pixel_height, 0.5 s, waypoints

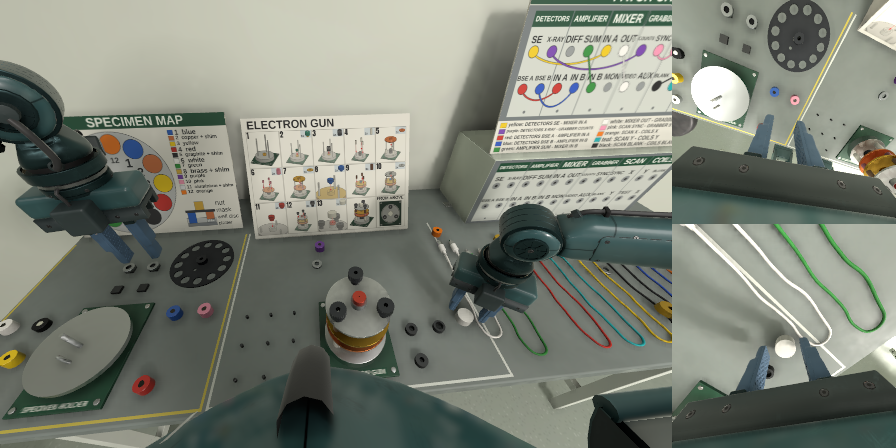R 257 431 226, 0 100 1, 88 0 -48, 43. L -299 274 237, 0 100 0, 97 0 24, 29. Base. Camera 464, 0 68 74, 100 0 0

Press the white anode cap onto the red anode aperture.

R466310025500500500460 L138250190 B500500500
